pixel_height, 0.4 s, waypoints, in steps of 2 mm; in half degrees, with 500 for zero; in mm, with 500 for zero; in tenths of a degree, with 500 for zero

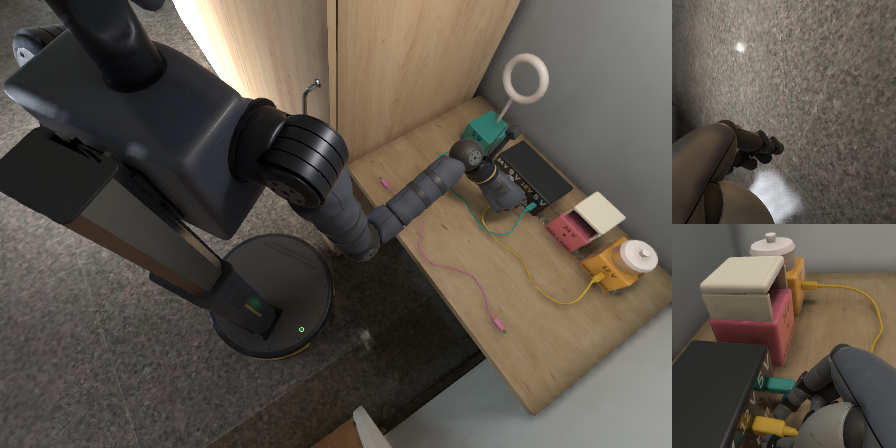R 467 760 419, 60 74 31, 46 0 -89, 4, tips 16 34 125, 16 62 126, 6 44 68, -10 42 60, -22 41 54. L -475 1008 536, -37 77 -51, 43 -35 -83, 96, tips 15 12 123, 21 -106 124, 4 -106 125, -13 -107 122, -28 -104 102. Base. Camera 1648, 0 92 40, 100 0 0

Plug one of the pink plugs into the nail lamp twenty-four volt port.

R515193444500500500511t500492499i500507499m500500502r500498503l500499504 L197199320
